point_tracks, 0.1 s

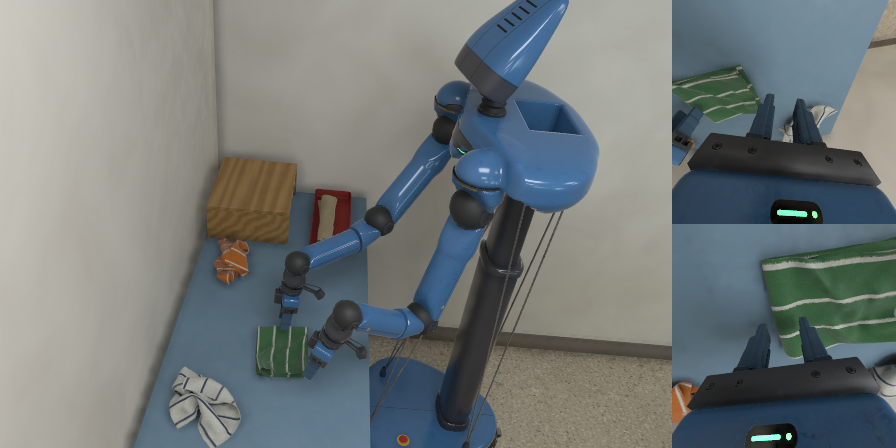R -161 301 1875, -22 83 51, 11 54 -83, 42. L -67 387 1605, -42 73 54, -33 43 -84, 28. Base. Camera 2245, 9 -80 -59
0: (290.1, 290.0, 1.813)
1: (282.9, 313.1, 1.901)
2: (283.6, 326.6, 1.849)
10: (328.7, 340.2, 1.540)
11: (306.6, 374.1, 1.585)
12: (313.3, 362.6, 1.625)
base: (0.000, 0.000, 0.000)

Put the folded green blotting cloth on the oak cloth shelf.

0: (290.3, 293.1, 1.820)
1: (283.0, 316.0, 1.908)
2: (283.8, 329.5, 1.856)
10: (328.8, 340.2, 1.540)
11: (306.7, 374.0, 1.585)
12: (313.3, 362.5, 1.625)
